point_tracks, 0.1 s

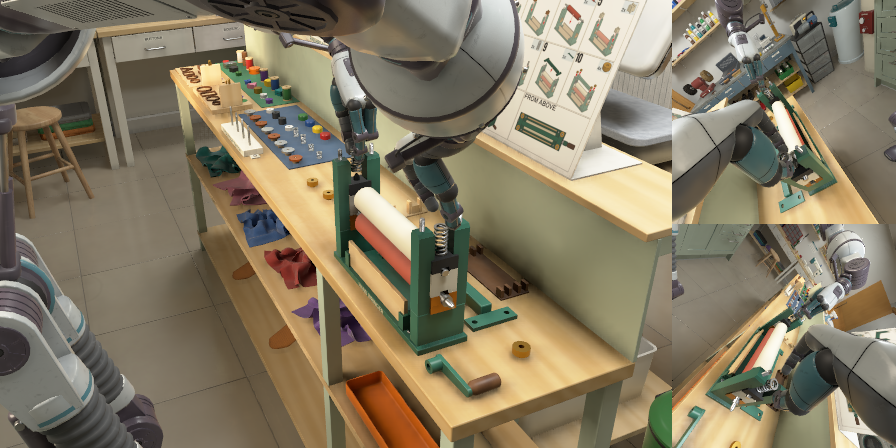R 149 -22 968, 34 74 58, -39 -45 81, 19, tips 21 30 154, 23 85 155, 8 54 93. L 36 -136 1221, 6 89 46, -38 -41 83, 5, tips 23 -40 153, 24 -76 155, 9 -56 79. Base. Camera 672, -4 -88 -47
0: (417.4, 138.6, 0.898)
1: (446.9, 213.3, 0.952)
2: (433.1, 201.6, 0.983)
3: (0.021, 0.030, 0.154)
4: (0.023, 0.085, 0.155)
5: (0.008, 0.054, 0.093)
10: (352.1, 81.9, 1.166)
11: (352.2, 145.2, 1.232)
12: (357.9, 149.7, 1.211)
13: (0.023, -0.040, 0.153)
14: (0.024, -0.076, 0.155)
15: (0.009, -0.056, 0.079)
base: (0.000, 0.000, 0.000)

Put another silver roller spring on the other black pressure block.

0: (417.5, 138.6, 0.898)
1: (447.0, 213.3, 0.952)
2: (433.1, 201.6, 0.983)
3: (0.022, 0.030, 0.154)
4: (0.022, 0.085, 0.154)
10: (351.6, 88.1, 1.172)
11: (353.1, 151.4, 1.235)
12: (357.5, 154.9, 1.218)
13: (0.024, -0.048, 0.151)
14: (0.025, -0.066, 0.152)
15: (0.009, -0.056, 0.078)
